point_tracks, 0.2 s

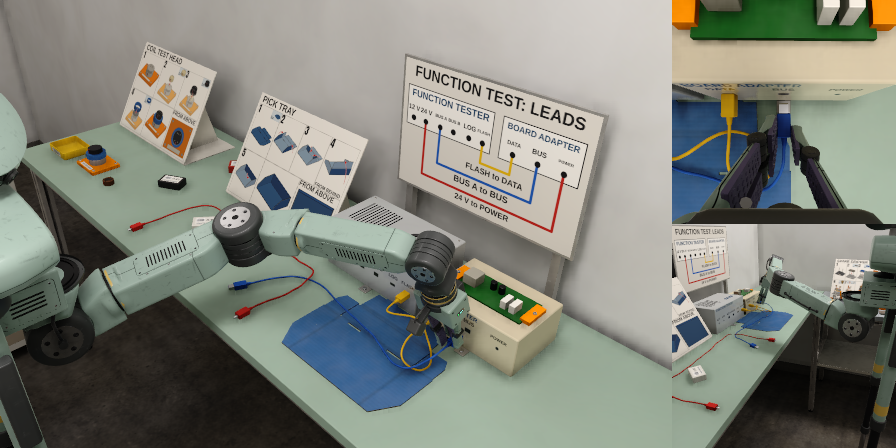R 221 216 1233, 27 65 71, 68 39 -62, 16. Base. Camera 909, 0 -85 -53
0: (440.5, 300.2, 1.148)
1: (442.8, 330.9, 1.245)
2: (457.7, 340.2, 1.222)
base: (0.000, 0.000, 0.000)

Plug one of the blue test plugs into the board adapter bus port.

0: (442.0, 299.1, 1.151)
1: (447.4, 331.9, 1.242)
2: (455.7, 337.0, 1.230)
